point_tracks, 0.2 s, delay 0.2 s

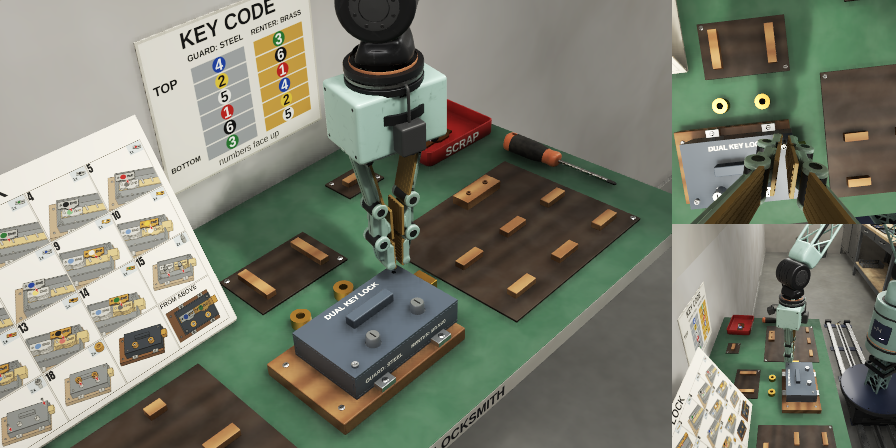R 72 30 1058, 8 81 59, 87 -34 35, 7. Base. Camera 750, -8 -81 -59
0: (387.4, 167.2, 0.988)
1: (382.2, 250.0, 1.053)
2: (400.2, 242.6, 1.063)
base: (0.000, 0.000, 0.000)

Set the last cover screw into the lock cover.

0: (387.7, 175.2, 0.994)
1: (384.9, 255.9, 1.061)
2: (398.3, 250.3, 1.068)
